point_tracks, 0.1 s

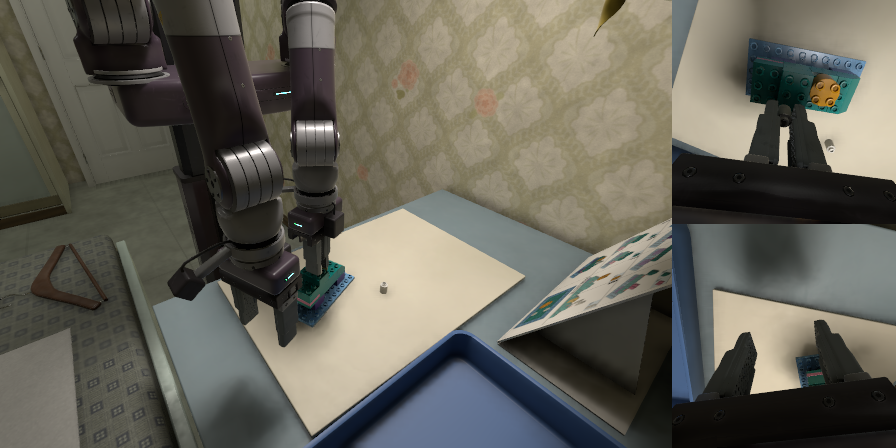R -96 139 455, -1 85 53, -85 -28 44, 60. L -34 72 594, -1 85 52, 53 -44 73, 14. Base. Camera 1269, 1 -85 -53
0: (256.2, 253.5, 0.391)
1: (289.1, 334.3, 0.437)
2: (245.6, 310.2, 0.473)
10: (315.2, 204.5, 0.532)
11: (321.5, 257.4, 0.607)
12: (310.8, 267.3, 0.582)
base: (0.000, 0.000, 0.000)

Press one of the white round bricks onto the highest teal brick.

0: (256.3, 253.6, 0.391)
1: (289.1, 334.4, 0.437)
2: (245.6, 310.2, 0.473)
10: (315.3, 206.7, 0.532)
11: (319.4, 260.8, 0.603)
12: (313.1, 266.7, 0.589)
